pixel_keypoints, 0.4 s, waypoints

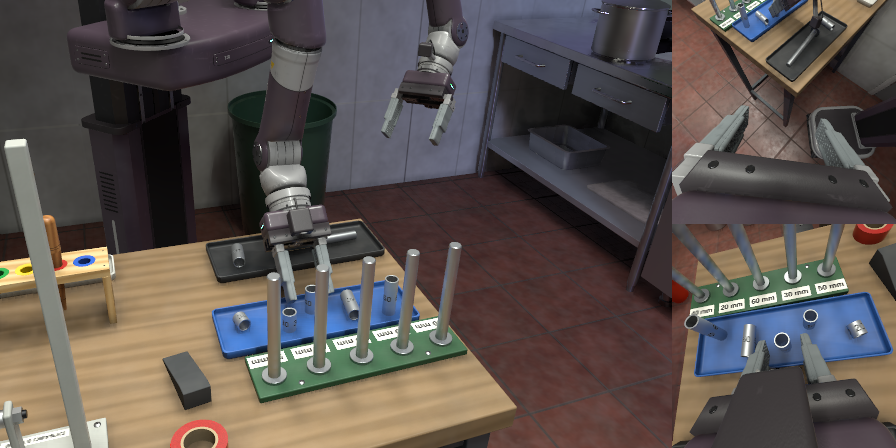R -40 98 921, 23 94 -24, -93 14 -33, 46. L 144 -174 1200, -35 92 -17, -81 -21 54, 94. Camera 571, 4 -87 -49

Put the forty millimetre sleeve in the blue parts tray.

R453412466489526483447537483 L594282500548358500600370500
